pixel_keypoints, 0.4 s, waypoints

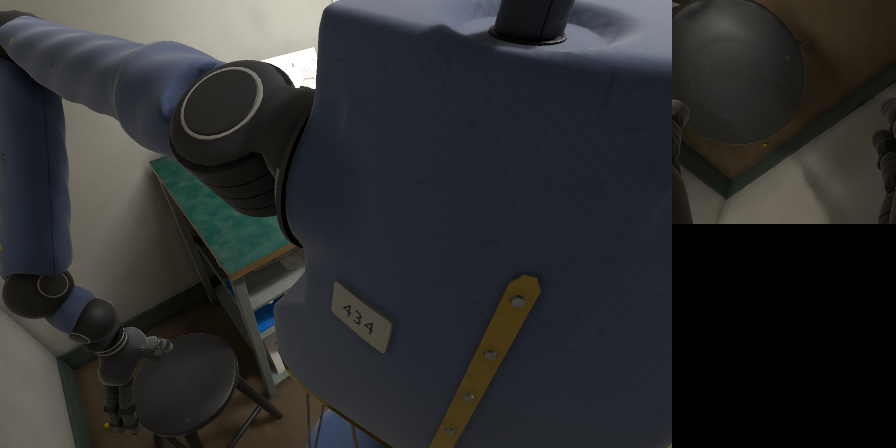R -424 360 808, 1 73 69, -11 68 -72, 152, tips 0 -92 176, 15 90 178, -15 91 178. Base. Camera 1474, -1 -73 -68

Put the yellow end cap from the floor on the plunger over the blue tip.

R290699499330683499292798500t500500500m500500500 B515466499
